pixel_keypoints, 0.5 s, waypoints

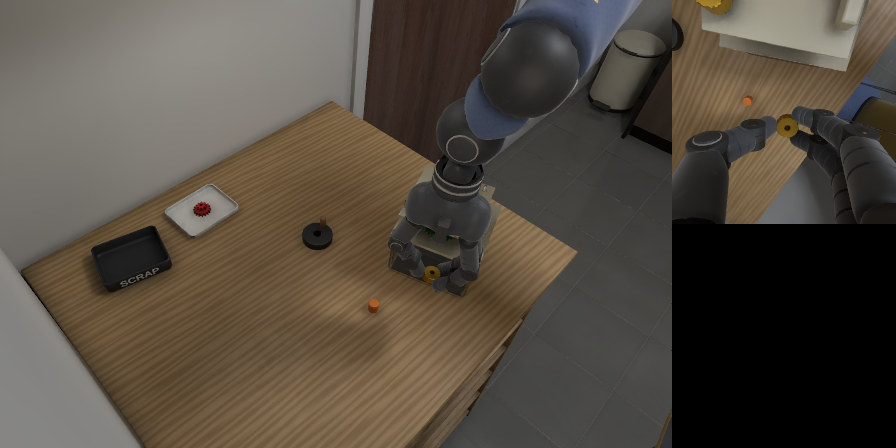R 144 70 762, -3 66 75, 94 27 -20, 15, tips 0 -19 176, 15 18 178, -15 18 178. Base. Camera 754, 3 -67 -74

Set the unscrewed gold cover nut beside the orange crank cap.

R587566578573625571579640565t500507497i500492498m500496499 B500500500
